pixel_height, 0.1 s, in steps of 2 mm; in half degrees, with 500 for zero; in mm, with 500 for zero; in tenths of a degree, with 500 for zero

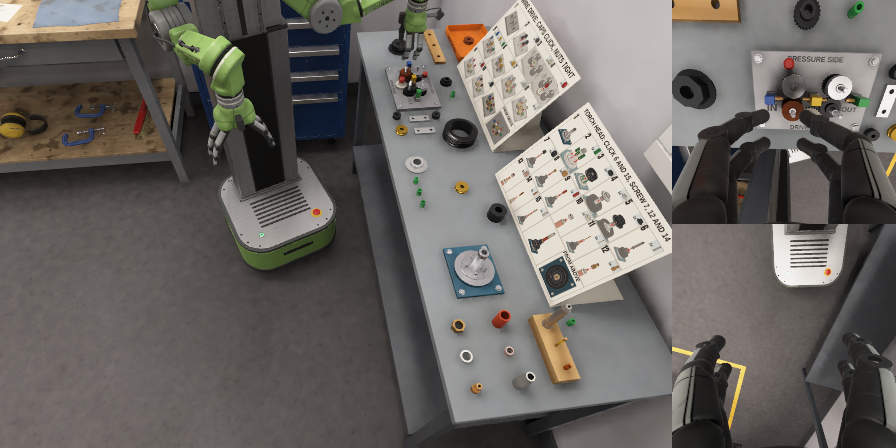R -220 796 756, 0 100 0, 89 0 45, 126, tips 18 -74 147, 18 74 147, -18 74 147, -18 -74 147. L 259 846 1246, -1 100 2, 12 2 -99, 32, tips 19 24 147, 18 -24 147, -18 -24 147, -18 24 147. Base. Camera 1761, 2 83 55, 100 -2 0

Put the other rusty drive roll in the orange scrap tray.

R241146483500500500500i500500500m500500500 L402057450498500503501t500501500i500499500m500500500r500500500 B500500500
